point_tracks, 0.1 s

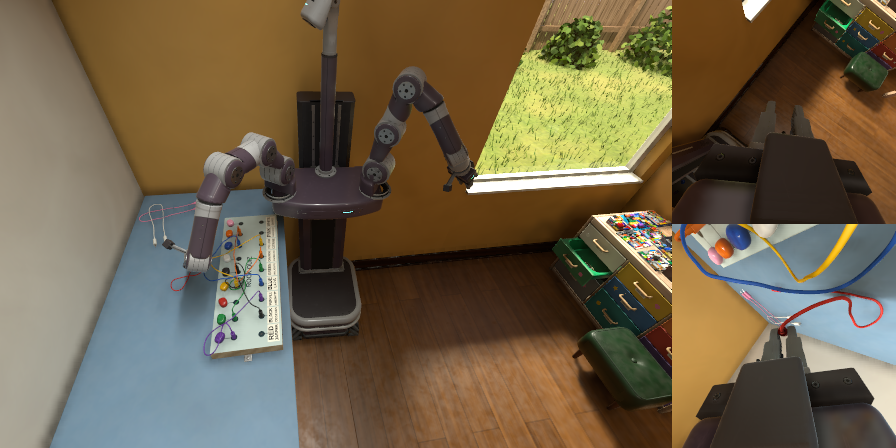R -502 94 1158, -45 -6 89, -28 96 -8, 11. L 503 -159 1275, 47 32 82, 59 58 -56, 25. Base. Camera 1043, 5 -71 -70
0: (194.7, 254.6, 1.051)
1: (193.7, 245.4, 1.159)
2: (190.9, 254.0, 1.157)
10: (460.0, 167.7, 1.176)
11: (469.7, 184.9, 1.262)
12: (460.4, 179.0, 1.288)
base: (0.000, 0.000, 0.000)

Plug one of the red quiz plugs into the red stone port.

0: (201.3, 256.0, 1.036)
1: (192.9, 251.1, 1.135)
2: (192.9, 257.0, 1.134)
